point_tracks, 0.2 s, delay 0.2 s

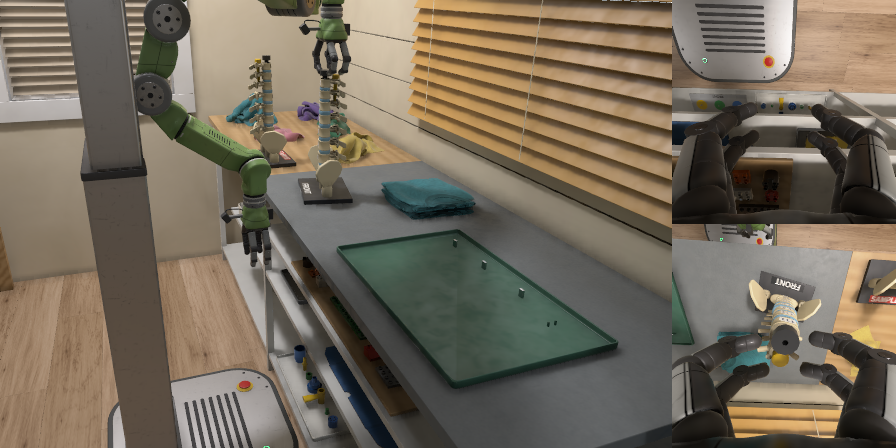R -14 -412 1565, -1 92 39, -42 -36 83, 47, tips 18 -30 131, 18 33 133, -18 25 130, -18 -24 131. L -219 86 1559, -2 92 39, -35 -37 86, 59, tips 18 38 146, 18 -38 147, -18 -38 147, -18 38 147. Base. Camera 1320, 2 -92 -39
0: (330.6, 28.4, 1.518)
1: (335.2, 75.9, 1.537)
2: (325.2, 72.5, 1.592)
3: (0.018, -0.030, 0.131)
4: (0.018, 0.033, 0.133)
5: (-0.018, 0.025, 0.130)
6: (-0.018, -0.024, 0.131)
10: (254.0, 213.7, 1.513)
11: (252.3, 248.3, 1.593)
12: (258.9, 260.2, 1.525)
13: (0.018, 0.038, 0.146)
14: (0.018, -0.038, 0.147)
15: (-0.018, -0.038, 0.147)
16: (-0.018, 0.038, 0.147)
base: (0.000, 0.000, 0.000)

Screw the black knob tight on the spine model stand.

0: (330.6, 28.5, 1.518)
1: (334.7, 75.7, 1.540)
2: (325.7, 72.7, 1.590)
3: (0.018, -0.028, 0.130)
4: (0.018, 0.028, 0.131)
5: (-0.018, 0.028, 0.130)
6: (-0.018, -0.028, 0.130)
10: (253.9, 213.7, 1.513)
11: (252.3, 248.2, 1.594)
12: (258.9, 260.2, 1.525)
